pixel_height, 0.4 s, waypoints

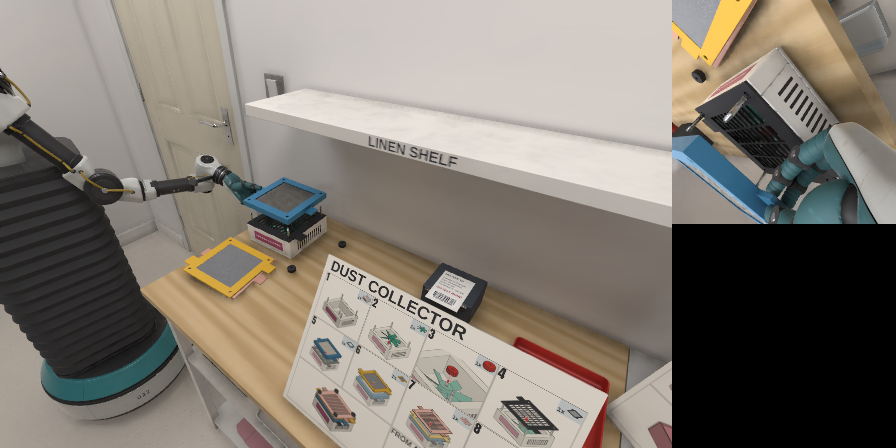R -254 509 968, 89 -30 -34, 26 95 -17, 2, tips 16 39 124, 23 56 124, 6 55 124, -10 43 56, -22 41 51. Base. Camera 647, -1 55 83, 100 1 0

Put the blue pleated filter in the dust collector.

R259191133500500503498t500521490i499495498m500495498r500499500l500500500 B500500500
